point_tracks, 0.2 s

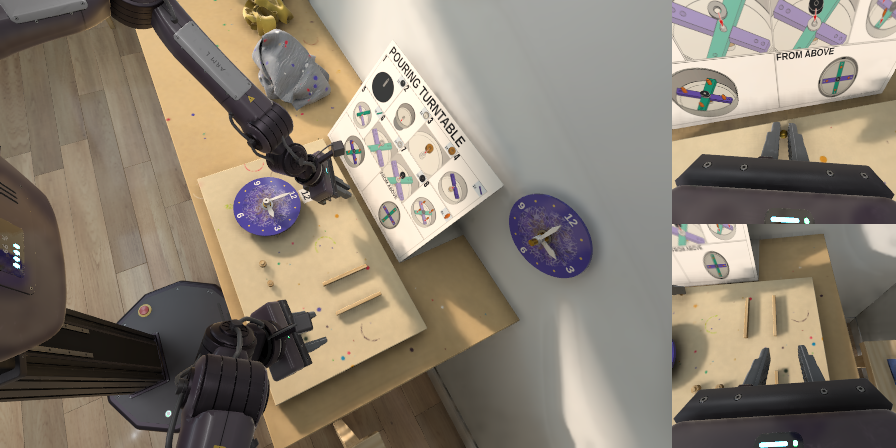R -41 194 618, 50 11 86, 43 82 -36, 39. L 23 -83 846, 59 24 77, 16 90 -41, 11. Base. Camera 767, 7 -43 -90
0: (269.4, 340.4, 0.515)
1: (306.4, 313.4, 0.629)
2: (319.7, 343.7, 0.607)
10: (313.6, 173.0, 0.754)
11: (345.3, 195.3, 0.840)
12: (343.2, 184.8, 0.853)
base: (0.000, 0.000, 0.000)

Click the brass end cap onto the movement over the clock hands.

0: (269.5, 340.4, 0.515)
1: (306.5, 313.4, 0.629)
2: (319.8, 343.7, 0.608)
10: (313.4, 171.5, 0.749)
11: (345.0, 192.4, 0.837)
12: (343.6, 185.5, 0.845)
